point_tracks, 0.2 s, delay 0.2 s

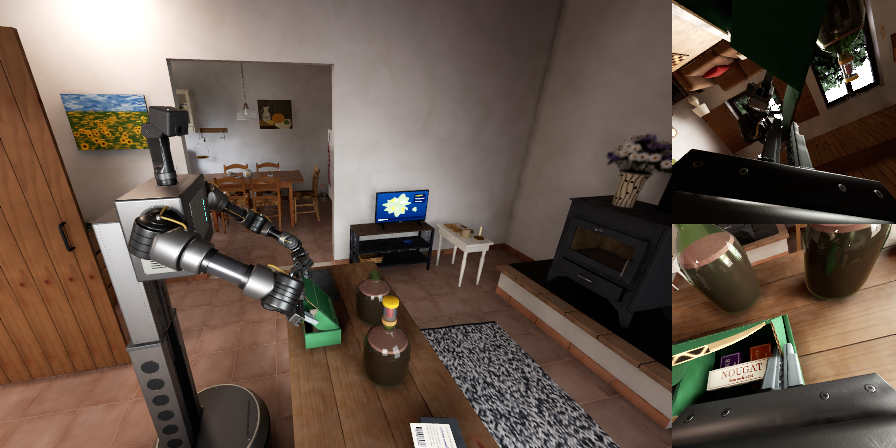R -87 398 1162, 75 54 38, 17 39 -91, 2. L -147 245 1299, 21 36 -91, 75 -66 -9, 10. Base. Camera 930, 0 -93 -37
0: (290.2, 307.2, 1.117)
1: (313.6, 317.9, 1.172)
2: (314.2, 321.6, 1.152)
10: (300.6, 263.4, 1.408)
11: (305.4, 274.3, 1.298)
12: (300.7, 278.4, 1.300)
base: (0.000, 0.000, 0.000)

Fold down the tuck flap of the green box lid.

0: (290.3, 307.4, 1.117)
1: (313.6, 317.0, 1.177)
2: (314.5, 322.8, 1.147)
10: (300.6, 263.3, 1.408)
11: (304.7, 274.8, 1.298)
12: (301.5, 277.6, 1.300)
